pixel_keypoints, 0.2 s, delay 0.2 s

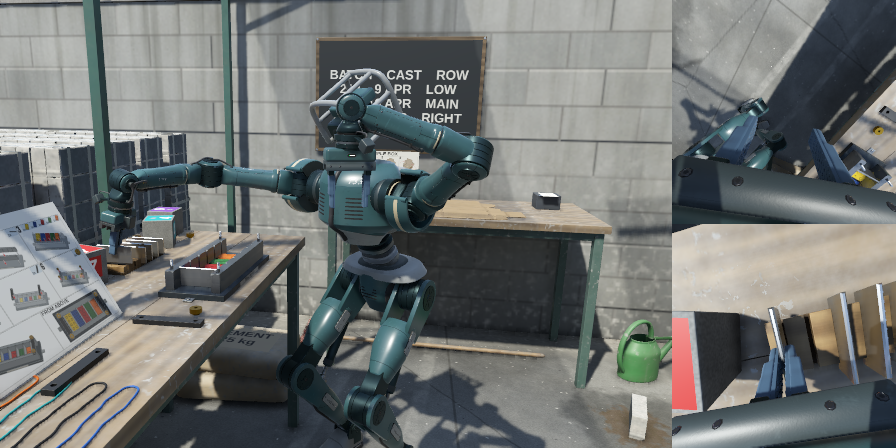R -650 75 1518, -22 94 24, 16 -21 96, 6. L 28 -50 1170, -2 98 22, -98 2 -18, 64. Base. Camera 475, 2 -98 -21

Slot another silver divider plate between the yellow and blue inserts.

R296456483290516486293514481 L513386500 B500500500
